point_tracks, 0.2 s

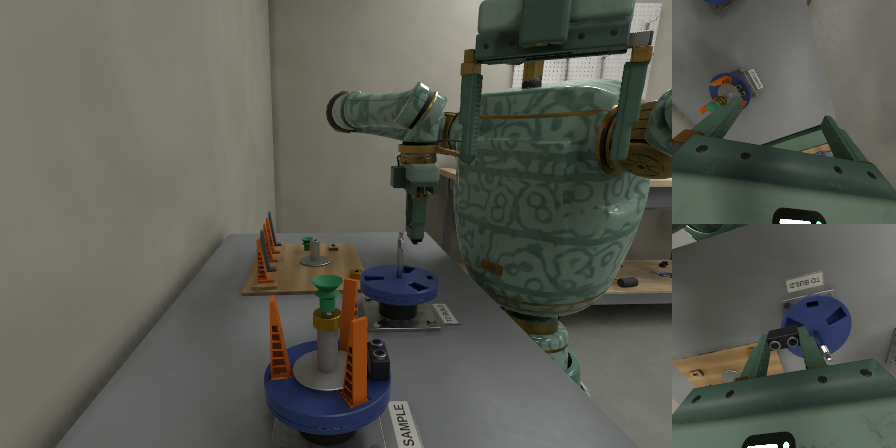R 144 8 735, 0 97 25, 5 25 -97, 39. L 181 -72 361, 0 97 24, 83 13 -55, 110. Base. Camera 330, 0 -97 -24
0: (416.8, 161.5, 0.705)
1: (409.9, 223.4, 0.764)
2: (417.6, 231.9, 0.707)
10: (553.7, -5.2, 0.332)
11: (625.4, 144.3, 0.325)
12: (464.3, 141.2, 0.396)
base: (0.000, 0.000, 0.000)

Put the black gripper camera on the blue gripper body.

0: (431.6, 162.6, 0.669)
1: (424.4, 228.5, 0.722)
2: (431.8, 236.0, 0.674)
10: (553.6, -5.3, 0.333)
11: (625.1, 144.1, 0.325)
12: (464.2, 141.0, 0.397)
